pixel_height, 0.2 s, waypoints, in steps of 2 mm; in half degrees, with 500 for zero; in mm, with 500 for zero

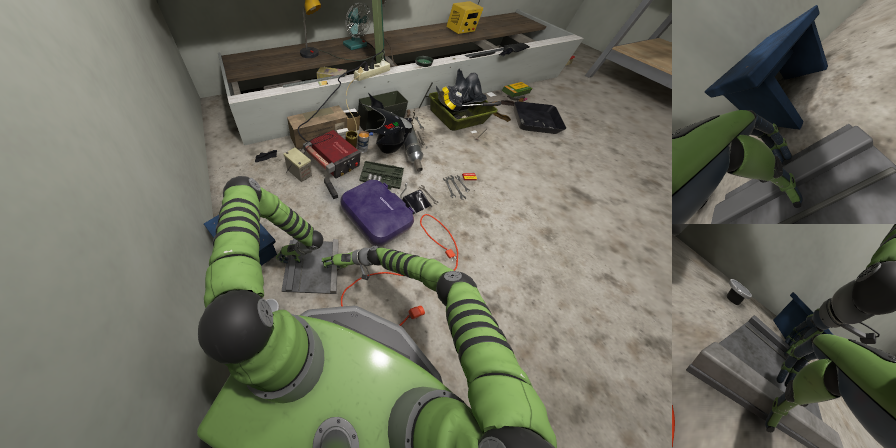R -8 1091 515, -31 93 22, -95 -32 3, 45, tips 15 11 146, 23 71 143, 6 71 144. L -207 1097 547, -5 100 0, 100 5 -4, 44, tips 15 -12 146, 23 -70 144, 6 -71 144. Camera 1128, 0 82 57, 100 0 0

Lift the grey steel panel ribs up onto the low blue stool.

R334265017500501500501t500499499i500500499m500500500 L292260014500500500501t499501500i500500500m500500500
